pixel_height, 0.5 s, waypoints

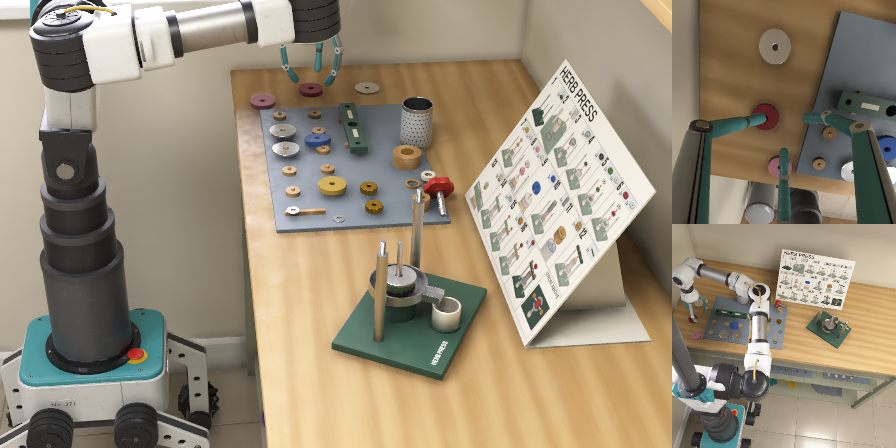R -30 969 2021, -1 100 -1, -20 -1 -98, 62, tips 0 -37 199, 32 19 200, -32 18 199. Base. Camera 1025, 1 55 83, 100 -2 0

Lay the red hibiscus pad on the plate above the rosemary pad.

R309071047501503499501t500500500i500500499m500500500 B500500500
